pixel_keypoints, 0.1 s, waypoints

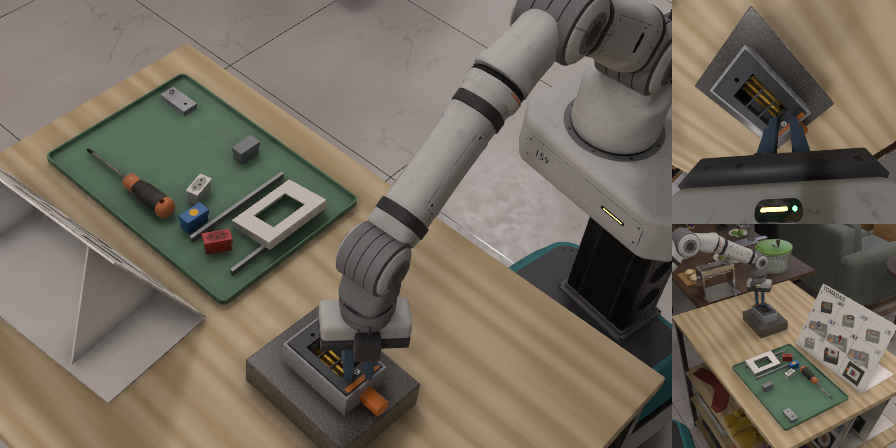R 29 188 1463, -6 66 75, 99 -3 11, 16. Camera 1320, 6 -66 -75

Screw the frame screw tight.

R529630500514713501529713500
